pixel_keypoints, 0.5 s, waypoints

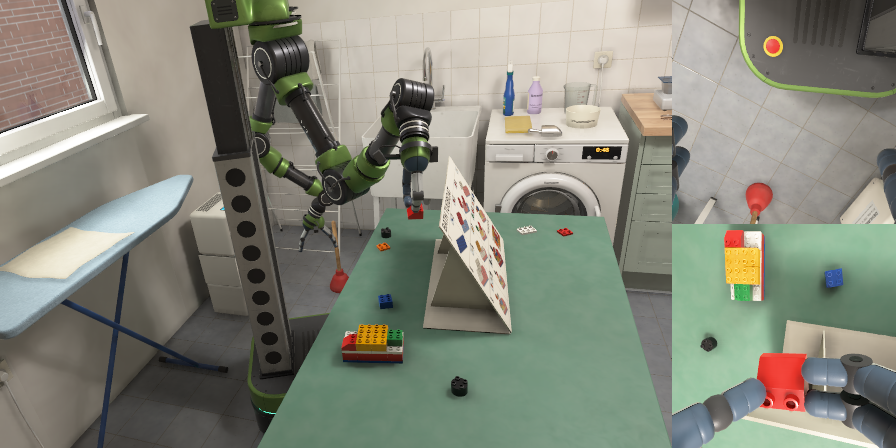R 166 -30 1060, 4 95 31, 4 -31 95, 22, tips 0 -20 129, 12 19 130, -12 19 130. L -76 93 2115, 15 89 44, -99 17 -1, 126, tips 0 75 145, 12 -74 147, -12 -74 147. Base. Camera 1627, -11 -89 -44

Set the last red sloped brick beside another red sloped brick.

R521519519523604513525597500t500506497i500496498m500495498 L477494500i500500500m500500500 B500500500
